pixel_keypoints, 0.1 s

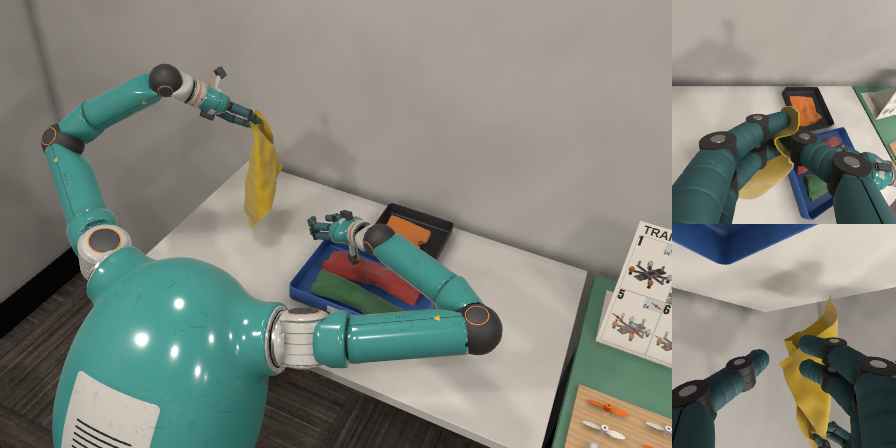R -32 -7 1577, -54 -18 82, -82 33 -47, 24, tips 0 -21 146, 12 20 147, -12 20 147. L -200 -253 1564, 75 27 61, 60 11 -79, 0, tips 0 3 146, 12 -3 147, -12 -4 147. Base. Camera 1163, 5 -77 -64

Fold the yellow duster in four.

R513508500494489501477500499t500500500i500500500m500500500 Lt500473482i500523487m500521488 B500500500
